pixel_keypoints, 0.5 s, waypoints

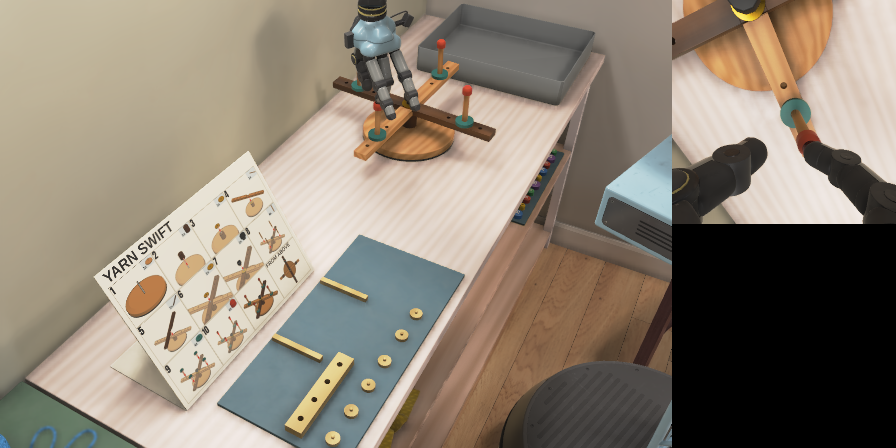R 83 -306 1580, 5 72 69, 48 59 -65, 30, tips 0 -26 176, 30 124 157, 0 27 179, -30 124 157. Base. Camera 1006, -1 -76 -65

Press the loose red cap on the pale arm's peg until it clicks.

R536212505529277505543293501t500500500i500499501m500506502r500500500 B500500500
